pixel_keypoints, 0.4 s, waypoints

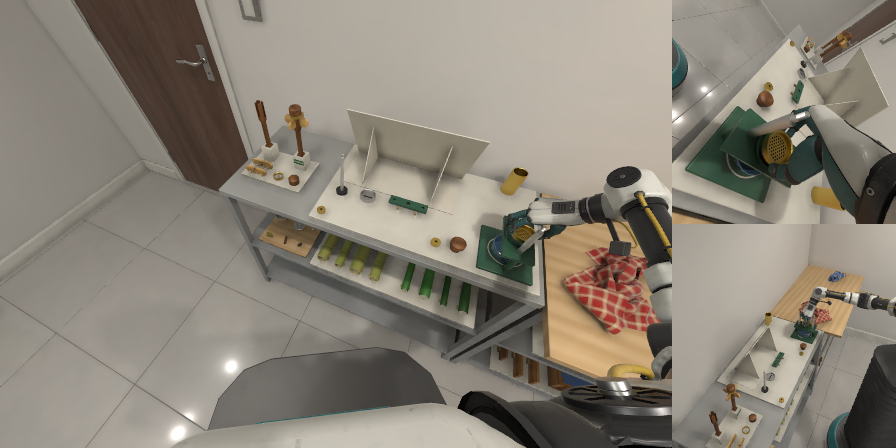R 513 22 700, 8 44 89, -91 -32 25, 51, tips 15 14 124, 25 80 125, 6 80 125, -10 43 56, -22 42 50. Base. Camera 705, 0 -61 -79

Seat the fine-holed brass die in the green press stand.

R717479500699516503677506497t501521496i498487498m500489498r500500500l501499500 B500500500
